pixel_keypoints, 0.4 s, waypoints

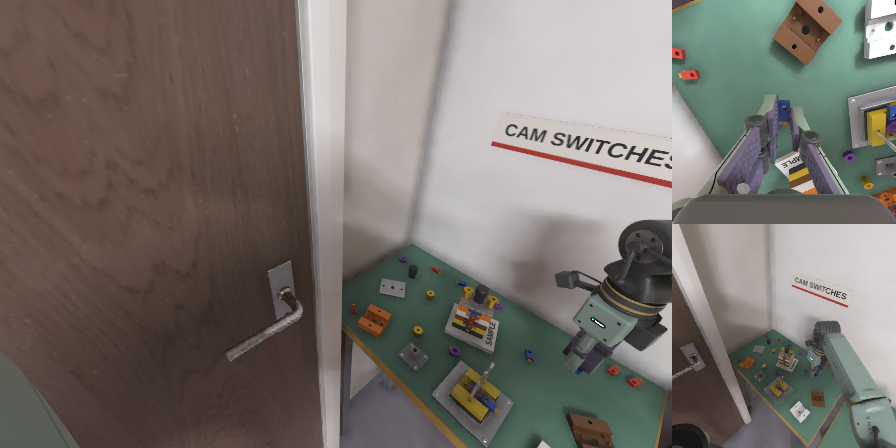R 417 234 472, 1 84 55, -92 22 -32, 12. Base. Camera 548, 0 -84 -55

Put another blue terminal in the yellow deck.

R697595425672666441664680432 B500500500
